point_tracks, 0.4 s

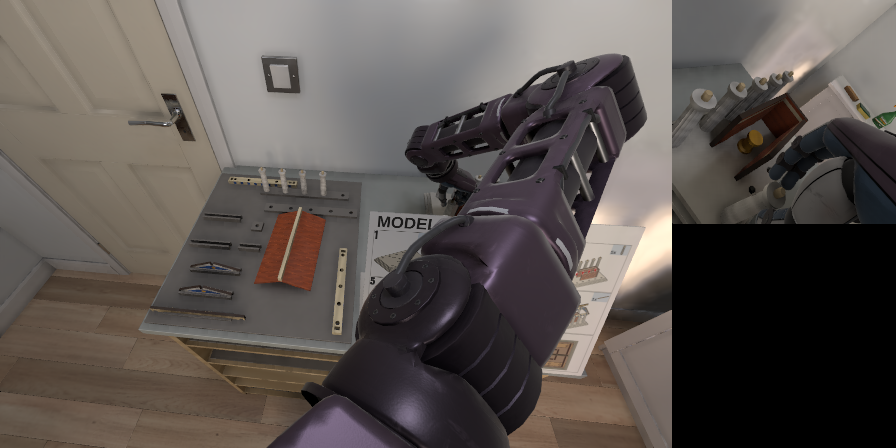R 280 -55 707, 8 67 74, 99 -15 3, 24, tips 12 21 105, 20 57 106, 5 58 106, -8 34 55, -17 32 50. Base. Head -56 50. Camera 615, 0 -64 -77
0: (463.1, 158.7, 0.619)
1: (442.2, 201.5, 0.706)
2: (459.8, 198.8, 0.708)
3: (0.012, 0.021, 0.105)
4: (0.020, 0.057, 0.106)
5: (0.005, 0.058, 0.106)
6: (-0.008, 0.034, 0.055)
7: (-0.017, 0.032, 0.050)
base: (0.000, 0.000, 0.000)
head: (-0.981, 0.877)

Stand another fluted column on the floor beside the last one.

0: (460.7, 141.2, 0.592)
1: (439.6, 187.7, 0.680)
2: (456.7, 183.1, 0.685)
5: (0.005, 0.058, 0.105)
6: (-0.008, 0.034, 0.054)
head: (-0.978, 0.876)
